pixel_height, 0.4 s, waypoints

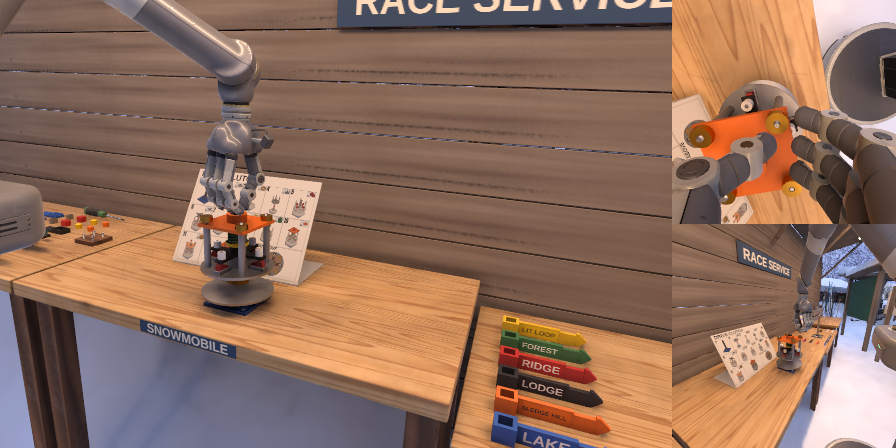R -206 223 947, -1 100 0, -64 -1 -77, 13, tips 0 -19 176, 30 18 178, 0 17 178, -30 18 178. Base. Camera 496, 1 27 96, 100 -5 0

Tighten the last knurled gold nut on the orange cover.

R232195283501395500501t500499500i500500500m500500500r500500501 B500500500
